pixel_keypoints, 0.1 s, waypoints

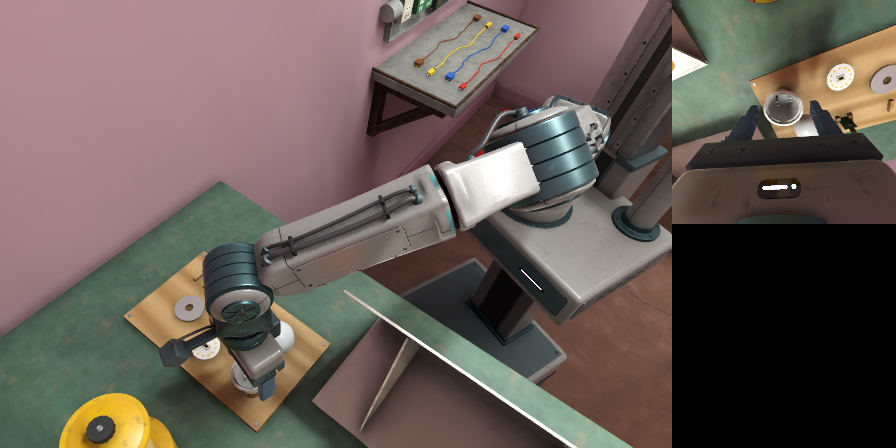R -124 208 688, -8 65 76, -62 -63 47, 74. Camera 738, 9 -65 -75

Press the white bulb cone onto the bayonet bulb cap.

R408658508432755507398681507
